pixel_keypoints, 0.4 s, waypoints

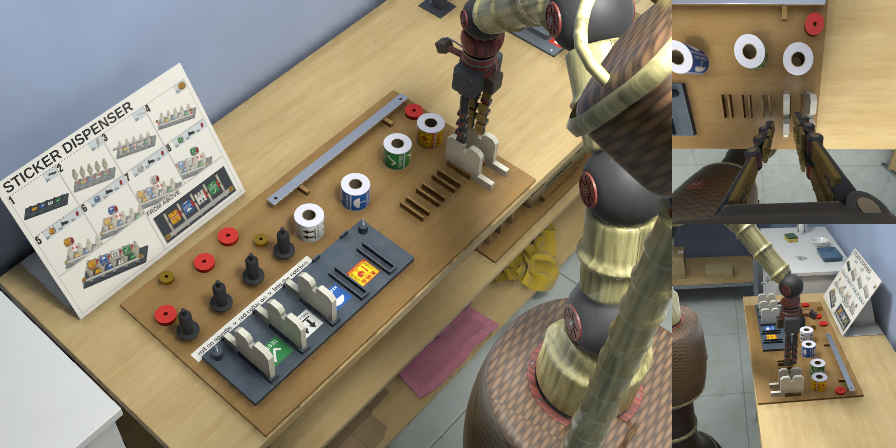R 261 -188 1862, 1 62 78, 65 -60 47, 30. Base. Camera 1492, -1 -62 -79

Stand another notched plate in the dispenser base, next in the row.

R636310518622385518637363517 B500500500
